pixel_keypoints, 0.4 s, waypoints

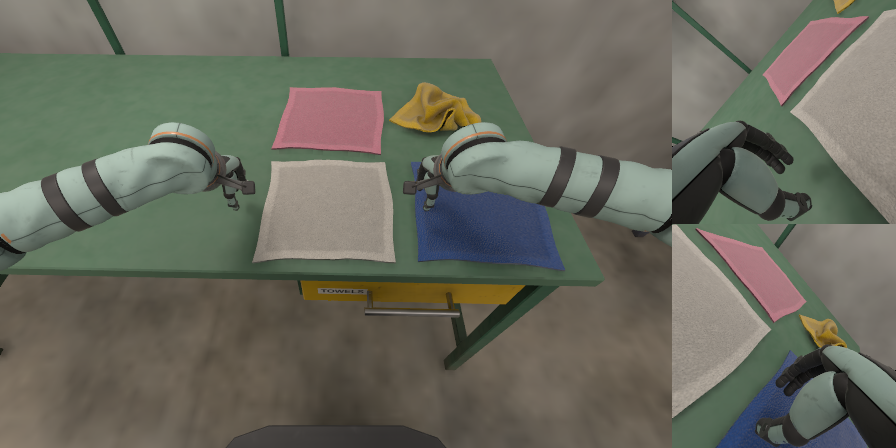R 167 -53 613, 0 60 80, 1 -80 60, 36, tips 13 15 104, 18 64 105, 3 64 105. L -185 -54 614, 0 60 80, 0 80 -60, 33, tips 12 -16 105, 18 -62 106, 3 -62 106. Base. Head 0 45. Camera 1341, 0 -60 -80

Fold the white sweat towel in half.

R570344568561435563558408553t500507499i500494500m500497500 L411342572423431565426406557t501497499i500504499m500502499 B500500500 E500501
